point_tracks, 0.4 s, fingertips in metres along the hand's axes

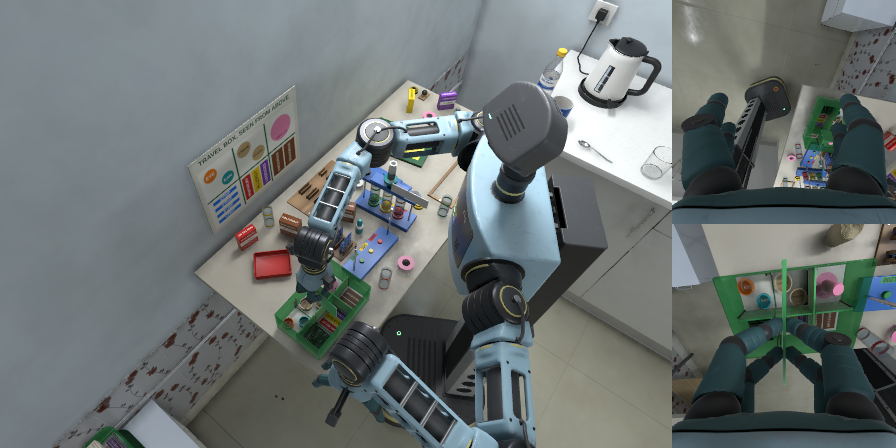R -50 168 1138, -1 56 83, 69 -60 41, 0, tips 19 -7 130, 19 8 131, -19 7 130, -19 -7 130. L 31 312 846, -1 56 83, -88 -39 26, 112, tips 19 66 131, 19 -66 131, -19 -66 131, -19 66 131. Base. Camera 1190, 1 -57 -82
0: (313.6, 266.6, 1.039)
1: (312.2, 292.2, 1.134)
2: (317.8, 287.0, 1.143)
3 thumb: (0.019, -0.007, 0.130)
4 index: (0.019, 0.008, 0.131)
5 middle: (-0.019, 0.007, 0.130)
6 ring: (-0.019, -0.007, 0.130)
10: (354.2, 370.8, 0.747)
11: (320.5, 372.9, 0.863)
12: (383.4, 406.9, 0.829)
13 thumb: (0.019, 0.066, 0.131)
14 index: (0.019, -0.066, 0.131)
15 middle: (-0.019, -0.066, 0.131)
16 ring: (-0.019, 0.066, 0.131)
base: (0.000, 0.000, 0.000)

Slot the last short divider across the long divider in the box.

0: (313.1, 277.6, 1.042)
1: (311.7, 302.7, 1.136)
2: (316.7, 297.1, 1.145)
3 thumb: (0.019, 0.001, 0.127)
4 index: (0.019, -0.005, 0.125)
5 middle: (-0.019, -0.005, 0.125)
6 ring: (-0.019, 0.004, 0.125)
10: (354.2, 370.0, 0.747)
11: (320.6, 372.3, 0.863)
12: (383.4, 406.2, 0.829)
